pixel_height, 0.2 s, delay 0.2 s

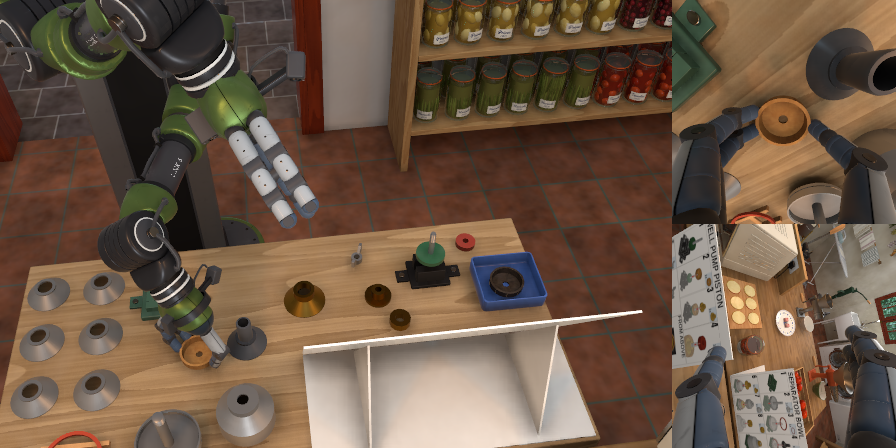R -39 484 459, 55 57 -61, -1 -73 -69, 126, tips 0 -75 146, 12 74 147, -12 74 147. L -229 948 580, 0 100 0, 84 0 -55, 52, tips 0 35 145, 12 -34 147, -12 -34 147. Camera 968, -1 74 67, 100 1 0

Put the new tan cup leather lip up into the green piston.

R299204484 L191333069500500500485t500491499i500508499m500507499
